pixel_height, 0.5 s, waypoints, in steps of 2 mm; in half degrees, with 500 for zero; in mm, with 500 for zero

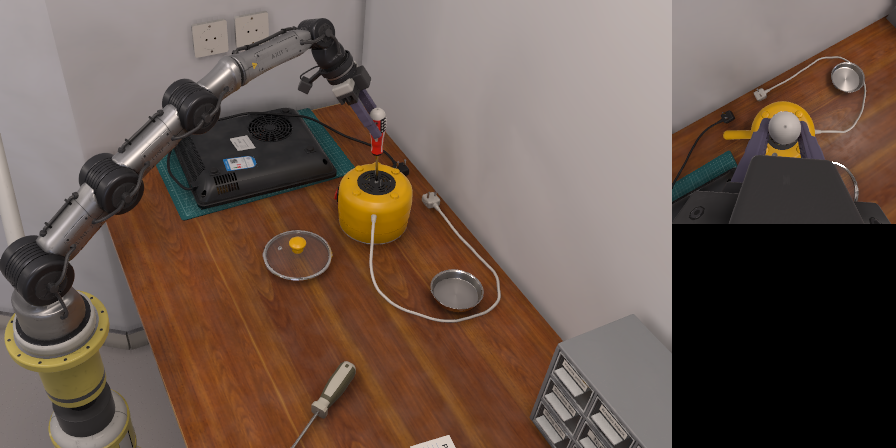R 115 910 1265, 54 84 -4, -18 7 -98, 32. Camera 1934, 2 69 73, 100 -3 0

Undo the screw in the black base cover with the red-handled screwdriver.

R376127509498462498468
